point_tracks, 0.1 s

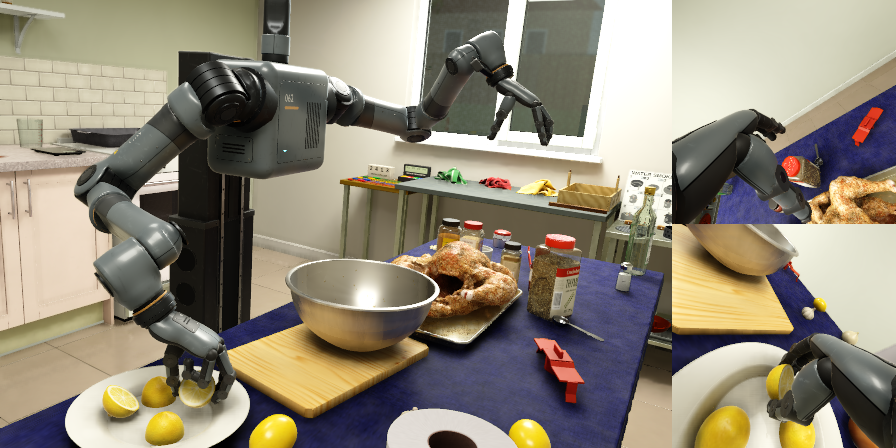R -218 259 878, -7 97 23, 100 7 0, 45, tips 17 16 123, 26 77 124, 6 78 125, -13 41 58. L 423 -201 1295, -7 97 22, -90 -15 41, 96, tips 17 13 122, 29 -106 123, 6 -107 125, -18 -107 121. Base. Camera 509, 6 -97 -22
0: (197.5, 316.6, 0.850)
1: (176.0, 386.3, 0.877)
2: (217.0, 389.2, 0.878)
3: (0.017, 0.016, 0.123)
4: (0.026, 0.077, 0.124)
5: (0.006, 0.078, 0.125)
6: (-0.013, 0.041, 0.058)
10: (524.3, 83.1, 1.268)
11: (491.7, 134.0, 1.318)
12: (543.3, 138.6, 1.271)
13: (0.017, 0.013, 0.122)
14: (0.029, -0.106, 0.123)
15: (0.006, -0.107, 0.125)
16: (-0.018, -0.107, 0.121)
base: (0.000, 0.000, 0.000)

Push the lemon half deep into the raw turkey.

0: (205.2, 295.5, 0.848)
1: (188.4, 367.0, 0.874)
2: (220.4, 368.6, 0.875)
3: (0.018, 0.026, 0.122)
4: (0.027, 0.074, 0.125)
5: (0.006, 0.071, 0.124)
10: (524.3, 83.1, 1.269)
11: (491.7, 134.1, 1.319)
12: (543.3, 138.6, 1.272)
